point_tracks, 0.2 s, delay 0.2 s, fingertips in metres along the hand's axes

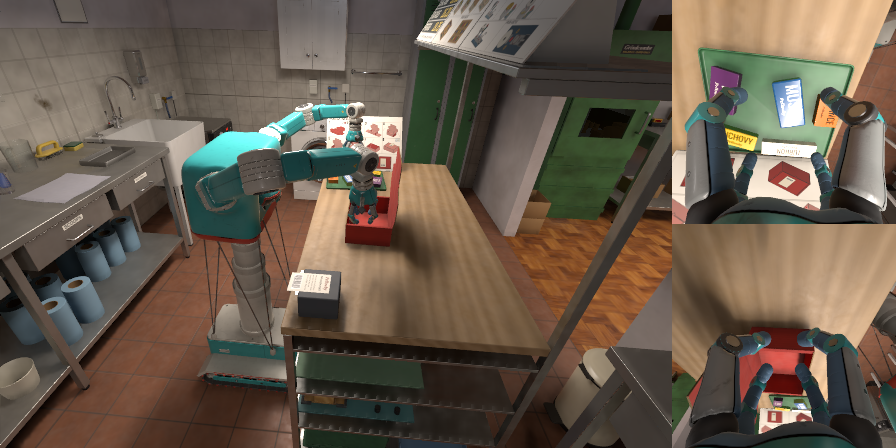R 88 -25 1027, 8 70 71, -63 -52 58, 43, tips 0 -28 124, 28 0 123, 0 28 123, -28 0 123. L 87 -333 1591, -2 89 46, -65 34 -68, 101, tips 0 57 123, 57 0 123, 0 -57 123, -57 0 123. Base. Camera 688, 3 -85 -52
0: (361.9, 185.5, 0.942)
1: (369.4, 220.1, 1.009)
2: (356.0, 210.2, 1.045)
3 thumb: (0.000, -0.028, 0.124)
4 index: (0.028, 0.000, 0.123)
5 middle: (0.000, 0.028, 0.123)
6 ring: (-0.028, 0.000, 0.123)
10: (353.9, 130.3, 1.535)
11: (345.1, 157.6, 1.549)
12: (360.1, 152.8, 1.632)
13 thumb: (0.000, 0.057, 0.123)
14 index: (0.057, 0.000, 0.123)
15 middle: (0.000, -0.057, 0.123)
16 ring: (-0.057, 0.000, 0.123)
base: (0.000, 0.000, 0.000)

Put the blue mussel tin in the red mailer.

0: (362.0, 185.7, 0.942)
1: (369.5, 220.3, 1.009)
2: (356.1, 210.4, 1.045)
4 index: (0.029, 0.000, 0.123)
5 middle: (0.000, 0.028, 0.124)
6 ring: (-0.028, 0.000, 0.124)
10: (350.4, 141.4, 1.567)
11: (343.1, 168.6, 1.584)
12: (355.0, 161.3, 1.674)
14 index: (0.058, 0.000, 0.123)
15 middle: (0.000, -0.058, 0.123)
16 ring: (-0.058, 0.000, 0.123)
